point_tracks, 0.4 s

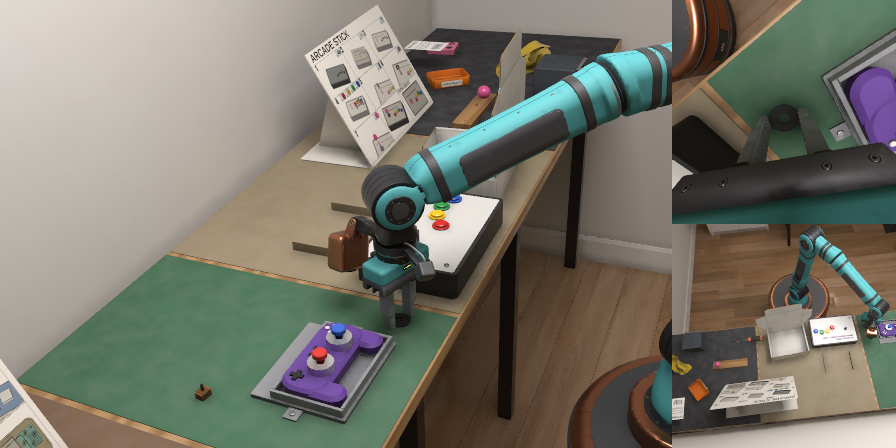R 106 153 1358, 8 86 50, -74 39 -55, 37. Base. Camera 1680, -8 -87 -49
0: (394.7, 253.4, 1.299)
1: (409.6, 306.2, 1.374)
2: (386.2, 321.5, 1.342)
base: (0.000, 0.000, 0.000)

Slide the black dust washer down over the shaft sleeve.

0: (396.8, 204.4, 1.293)
1: (410.8, 261.8, 1.364)
2: (388.1, 273.4, 1.339)
